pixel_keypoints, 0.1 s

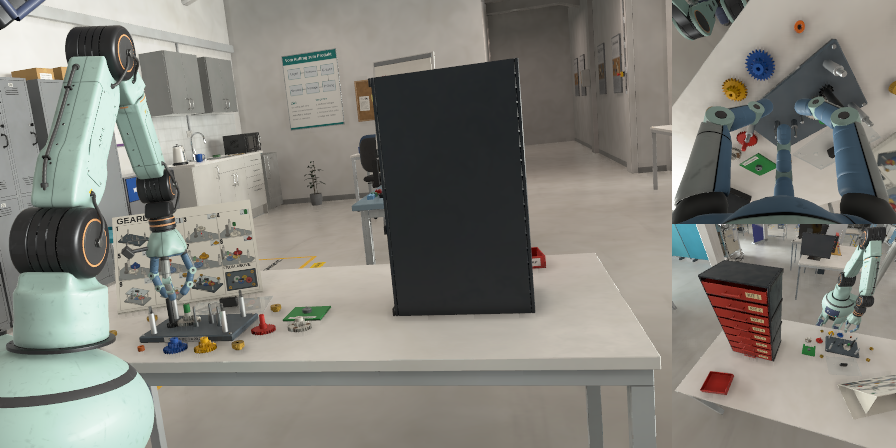R -383 160 1468, 12 98 17, -9 -16 98, 30, tips 0 -23 146, 20 12 146, -20 12 146. Base. Camera 472, -12 -98 -16

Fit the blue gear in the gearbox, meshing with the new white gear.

R327544478333624475337613481t500500500i500500500m499500500 B500500500
